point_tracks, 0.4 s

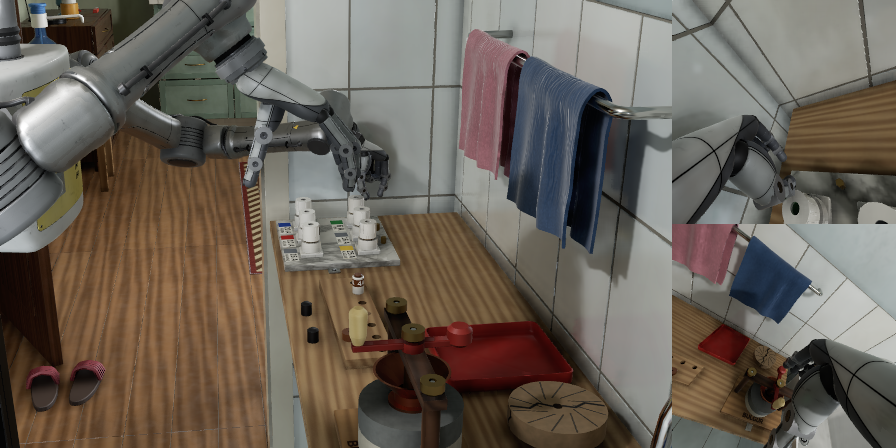R -46 -60 1085, 0 94 35, 100 2 -4, 104, tips 9 -10 133, 25 112 135, 7 113 135, -11 113 131. L 81 -70 1994, 0 94 35, -76 23 -61, 11, tips 16 -36 131, 16 -79 135, 7 -47 80, -11 -44 71. Base. Camera 1492, 0 -94 -35
0: (297.0, 79.5, 1.043)
1: (248.9, 174.5, 1.087)
2: (347.8, 175.8, 1.083)
3: (0.009, -0.010, 0.133)
4: (0.025, 0.112, 0.135)
5: (0.007, 0.113, 0.135)
6: (-0.011, 0.113, 0.131)
10: (370.9, 141.8, 1.953)
11: (365.3, 193.9, 1.985)
12: (375.2, 191.1, 2.004)
13: (0.016, -0.036, 0.131)
14: (0.016, -0.079, 0.135)
15: (0.007, -0.047, 0.080)
16: (-0.011, -0.044, 0.071)
base: (0.000, 0.000, 0.000)

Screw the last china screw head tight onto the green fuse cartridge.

0: (296.6, 80.3, 1.041)
1: (248.5, 175.4, 1.086)
2: (347.6, 176.7, 1.081)
10: (369.8, 148.1, 1.913)
11: (361.1, 202.1, 1.940)
12: (377.1, 197.4, 1.970)
13: (0.014, -0.018, 0.134)
15: (0.007, -0.047, 0.079)
16: (-0.011, -0.043, 0.071)
base: (0.000, 0.000, -0.002)
